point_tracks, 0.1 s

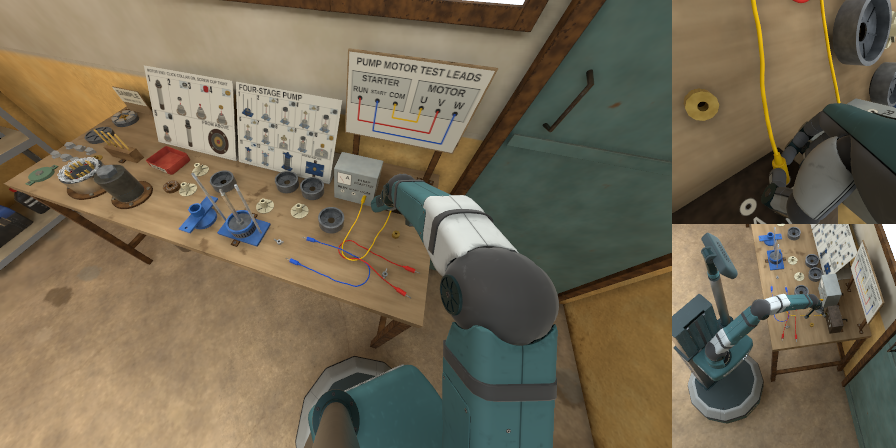R 196 -62 790, 59 -2 81, -80 11 59, 3, tips 20 33 107, 19 57 107, 7 45 63. Base. Head 70 56. Camera 667, 0 -56 -83
0: (375.5, 203.5, 0.693)
1: (393.8, 204.8, 0.783)
2: (387.6, 205.8, 0.797)
3: (0.020, 0.033, 0.107)
4: (0.019, 0.057, 0.107)
5: (0.007, 0.045, 0.063)
base: (0.000, 0.000, 0.000)
head: (1.222, 0.981)

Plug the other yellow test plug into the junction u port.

0: (375.8, 202.7, 0.692)
1: (393.7, 203.9, 0.783)
2: (388.4, 204.8, 0.795)
3: (0.019, 0.054, 0.094)
4: (0.023, 0.038, 0.094)
base: (0.000, 0.000, -0.001)
